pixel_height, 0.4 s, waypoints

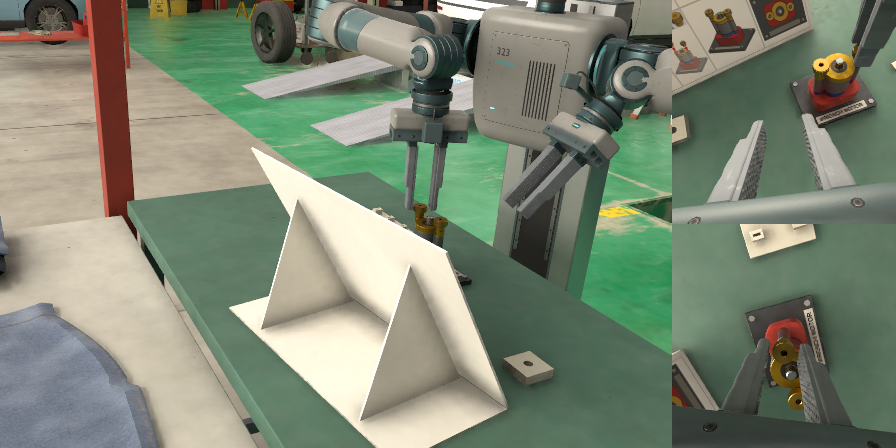R 174 436 1156, 0 100 0, 100 0 6, 31. L 324 397 1065, -62 77 -16, -25 0 97, 40. Camera 564, 2 39 92, 100 -5 0

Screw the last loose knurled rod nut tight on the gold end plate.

R420201128500514500479 L519203168499500500500
